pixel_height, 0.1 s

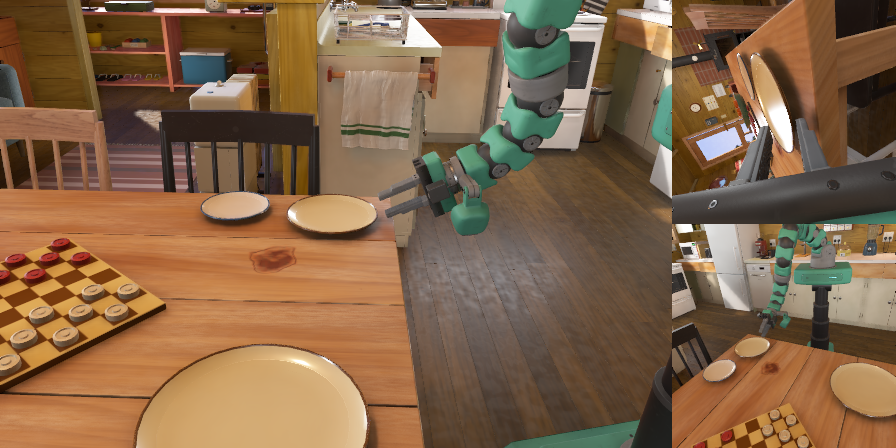R 104 425 944, -91 41 -4, 41 91 1, 28. Camera 459, 0 45 90, 100 -1 0

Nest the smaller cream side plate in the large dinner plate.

R385204032
